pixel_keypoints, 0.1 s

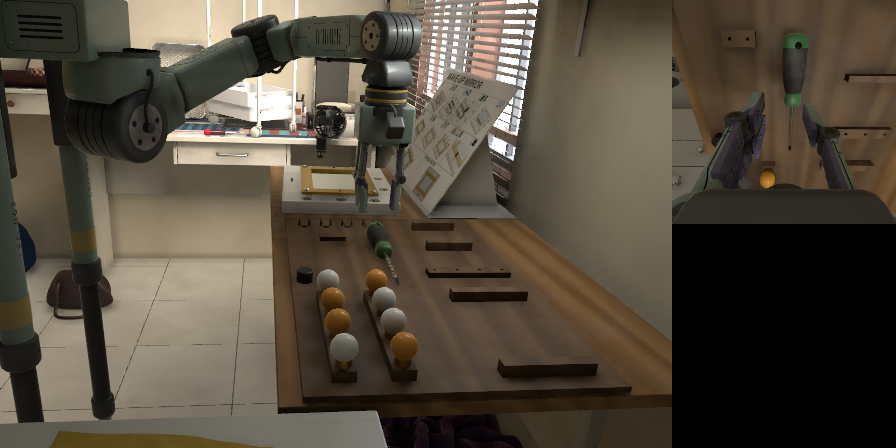R 67 -42 913, -5 94 34, 99 0 13, 40. Base. Camera 366, 5 -94 -33

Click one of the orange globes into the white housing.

R548356443521474445560474445 B500500500
